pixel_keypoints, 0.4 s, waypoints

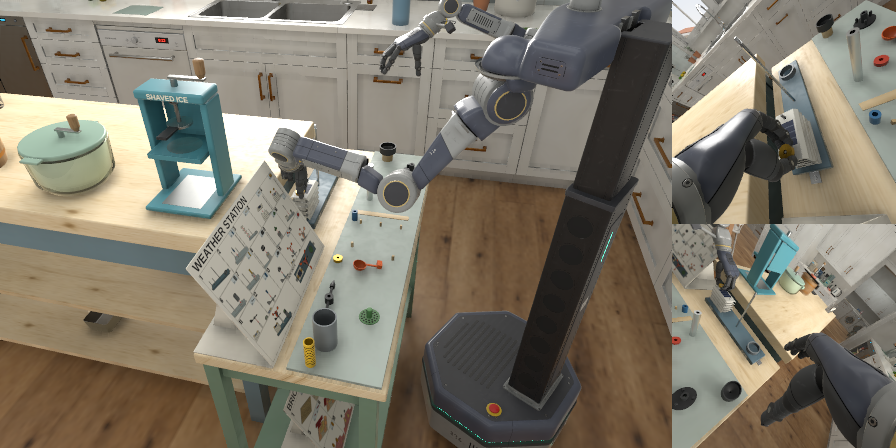R 212 -493 1609, -15 81 57, -97 0 -25, 96, tips 15 -12 123, 21 106 124, 4 106 125, -13 107 122, -28 104 102. L -102 -95 1430, 3 80 60, -2 60 -80, 15, tips 18 -31 124, 24 -60 125, 7 -63 125, -10 -41 57, -22 -41 52. Base. Camera 1705, -2 -80 -61

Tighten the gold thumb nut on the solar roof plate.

R573215500581273500547269500 L460395499462453504463448496t494481493i498508497m499509496r500499499l500499499 B500500500
